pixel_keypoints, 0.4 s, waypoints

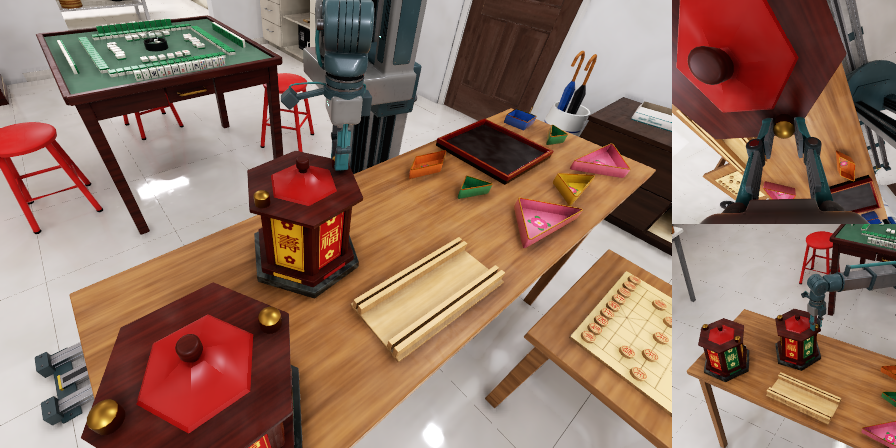R 7 -131 658, -5 72 69, -18 -69 70, 26. Base. Camera 577, 5 -72 -69

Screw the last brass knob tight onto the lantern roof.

R506310499502404513503396486 B500500500
